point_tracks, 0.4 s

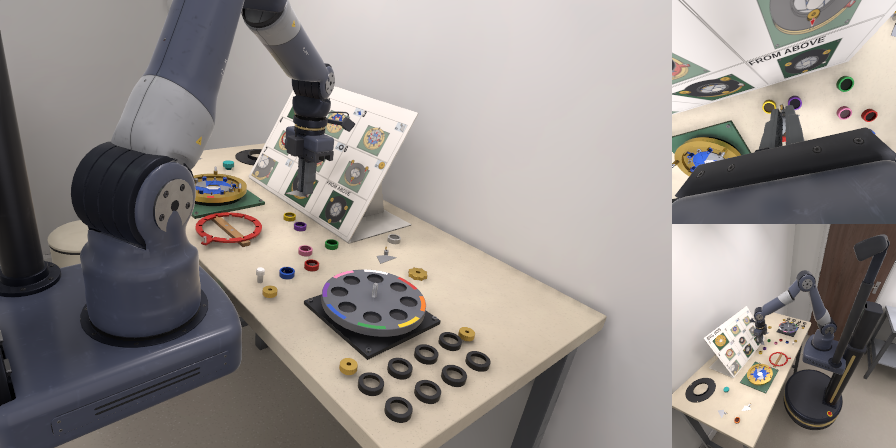R -65 -79 1038, -9 90 42, 62 38 -68, 8. Base. Camera 468, 9 -90 -43
0: (308.7, 131.3, 0.988)
1: (301.0, 184.1, 1.048)
2: (308.6, 188.3, 1.028)
base: (0.000, 0.000, 0.000)

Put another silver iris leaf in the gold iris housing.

0: (265.9, 118.9, 1.044)
1: (261.8, 170.1, 1.102)
2: (266.6, 172.8, 1.088)
